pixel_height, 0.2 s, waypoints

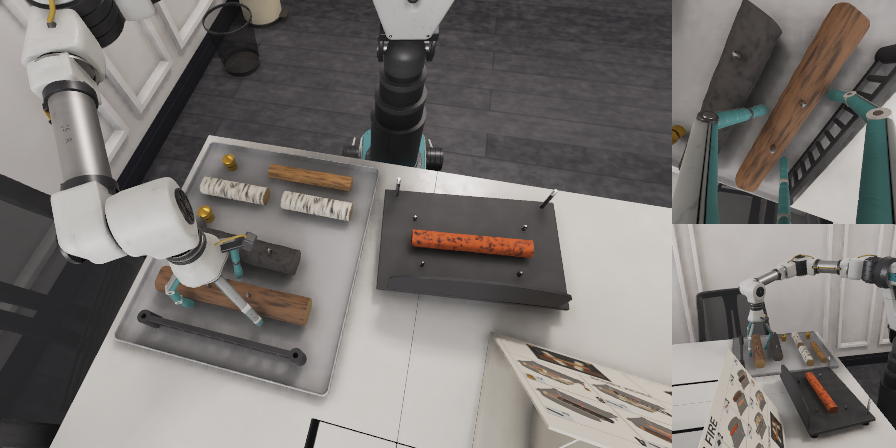R -242 659 203, -1 100 -2, -24 -2 -97, 116, tips 0 -34 200, 68 40 199, -69 40 199. Base. Camera 694, -6 89 46, 100 7 0

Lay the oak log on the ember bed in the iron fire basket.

R231291031500500500499i500500500m500500500 B500500500
